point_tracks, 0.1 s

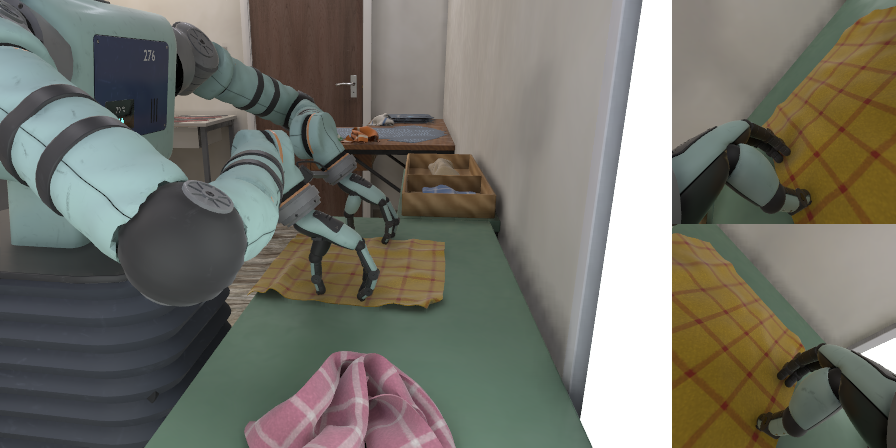R 8 87 690, 3 96 29, 97 4 -22, 44, tips 13 11 104, 18 67 106, 3 68 105. L 59 23 901, 3 96 29, -98 -3 21, 44, tips 12 -11 104, 18 -67 105, 4 -68 105. Base. Camera 297, -1 -96 -29
0: (338.6, 201.4, 0.655)
1: (318.0, 285.6, 0.697)
2: (364.3, 288.7, 0.683)
3: (0.013, 0.011, 0.104)
4: (0.018, 0.067, 0.106)
5: (0.003, 0.068, 0.105)
10: (367.7, 168.8, 0.866)
11: (350.9, 235.1, 0.907)
12: (386.5, 236.4, 0.894)
13: (0.012, -0.011, 0.104)
14: (0.018, -0.067, 0.105)
15: (0.004, -0.068, 0.105)
base: (0.000, 0.000, 0.000)

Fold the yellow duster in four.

0: (339.3, 202.6, 0.655)
1: (324.9, 287.1, 0.695)
2: (358.4, 289.4, 0.685)
3: (0.014, 0.025, 0.102)
4: (0.017, 0.060, 0.105)
5: (0.003, 0.064, 0.104)
10: (367.8, 170.1, 0.867)
11: (357.2, 236.6, 0.906)
12: (380.5, 237.4, 0.897)
13: (0.013, -0.028, 0.102)
14: (0.018, -0.057, 0.104)
15: (0.004, -0.063, 0.104)
